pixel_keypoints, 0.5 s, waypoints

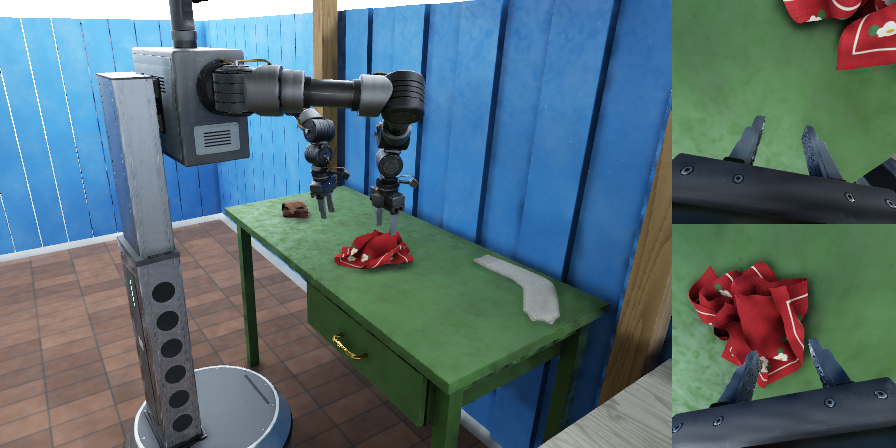R 151 7 1477, 0 88 47, 53 40 -75, 60. L -30 -42 1697, 14 91 39, -43 41 -81, 47. Base. Camera 1448, 0 -93 -36

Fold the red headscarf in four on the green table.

R561452507547499503572505524 L507451451502508437522501431 B500500500
